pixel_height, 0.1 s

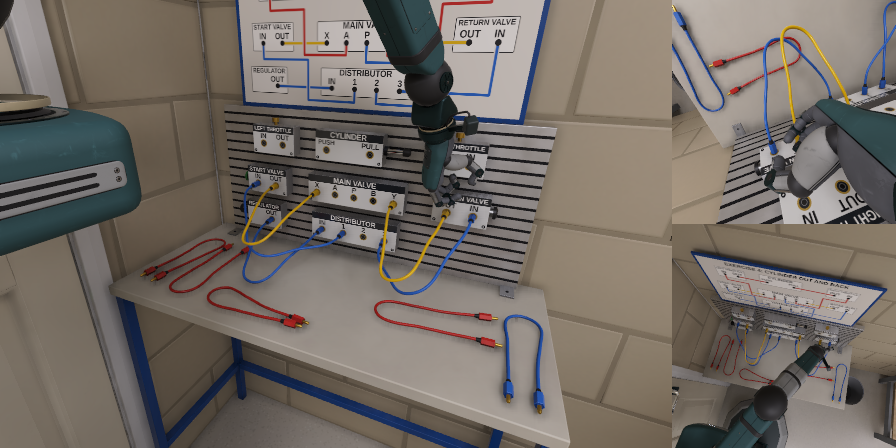R 266 215 680, 84 49 22, -53 83 16, 13, tips 18 27 106, 17 67 107, 6 43 75. Camera 466, 1 39 92, 100 -2 0

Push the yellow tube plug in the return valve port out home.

R454184250507506503501t500500500i500500500m500500500
